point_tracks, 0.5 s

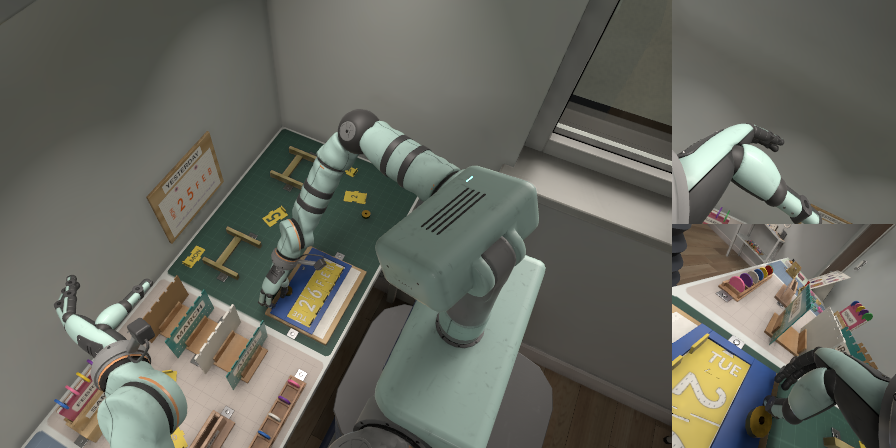R -149 185 1270, 0 55 83, -69 61 -40, 21, tips 18 25 103, 20 59 106, 6 59 106. L -305 82 678, 1 -64 76, 100 2 0, 81, tips 13 10 103, 18 -89 104, 3 -89 105. Base. Camera 1196, 0 -55 -83
0: (270.9, 274.4, 1.170)
1: (281.9, 291.3, 1.279)
2: (269.9, 302.2, 1.262)
3: (0.018, 0.025, 0.103)
4: (0.020, 0.059, 0.106)
5: (0.006, 0.059, 0.106)
10: (71.0, 360.0, 0.586)
11: (145.2, 284.5, 0.678)
12: (70.2, 283.1, 0.678)
13: (0.013, 0.010, 0.103)
14: (0.018, -0.089, 0.104)
15: (0.003, -0.089, 0.105)
base: (0.000, 0.000, 0.000)

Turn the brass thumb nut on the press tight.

0: (279.5, 267.5, 1.182)
1: (290.6, 283.7, 1.292)
2: (276.6, 296.5, 1.272)
3: (0.010, 0.017, 0.104)
4: (0.020, 0.060, 0.106)
5: (0.006, 0.059, 0.105)
10: (71.9, 357.6, 0.587)
11: (146.0, 282.8, 0.679)
12: (71.1, 281.4, 0.679)
